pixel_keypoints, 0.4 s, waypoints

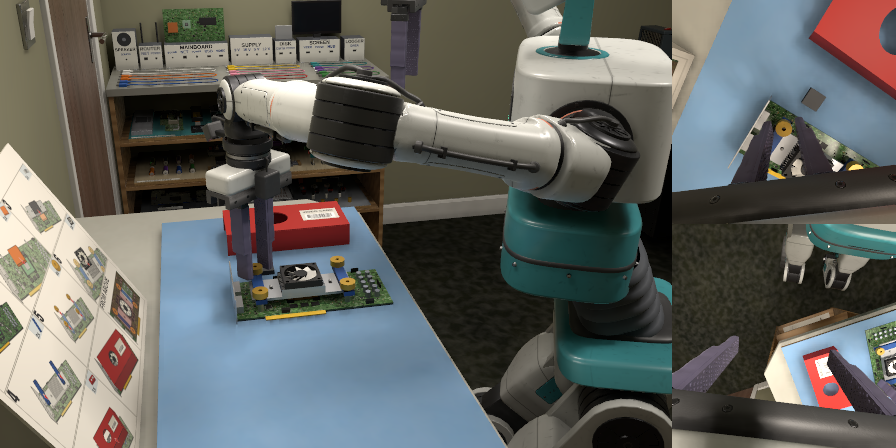R 123 -265 1228, 0 91 41, -26 40 -88, 128. L -123 63 1041, 0 91 41, 61 -33 72, 32. Base. Camera 1393, 0 -91 -41

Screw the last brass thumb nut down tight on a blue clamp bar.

R570175500 L414450500416548504422571496 B500500500
